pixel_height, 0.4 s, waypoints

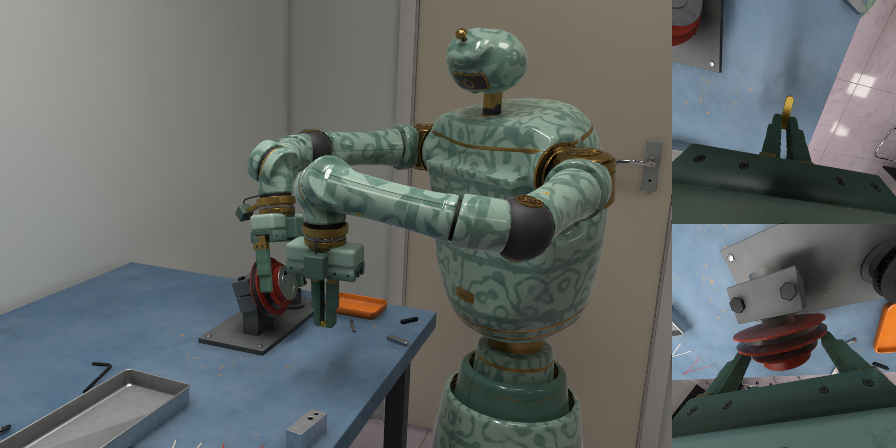R -86 389 1135, 10 96 -27, 44 20 88, 98. L -8 394 986, 2 100 2, 93 -1 -38, 9. Camera 496, 1 24 97, 100 -2 0

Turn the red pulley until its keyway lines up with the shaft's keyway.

R282282106480508508500 L326312111498476501492
